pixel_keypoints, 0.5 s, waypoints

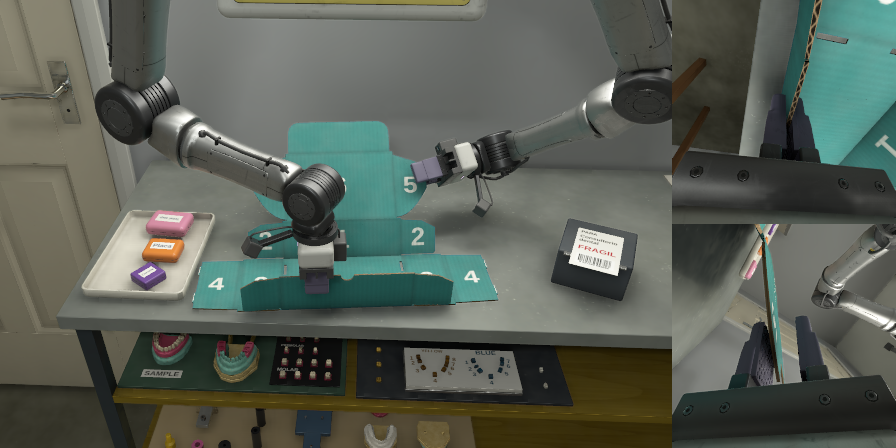R 154 -93 1165, -95 27 -19, 14 -20 -97, 24. L -31 98 1005, 1 82 57, -5 -57 82, 3. Base. Camera 704, 0 -83 -57

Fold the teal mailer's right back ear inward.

R646398505586427508592416508 L477502503480585501480596505 B500500500
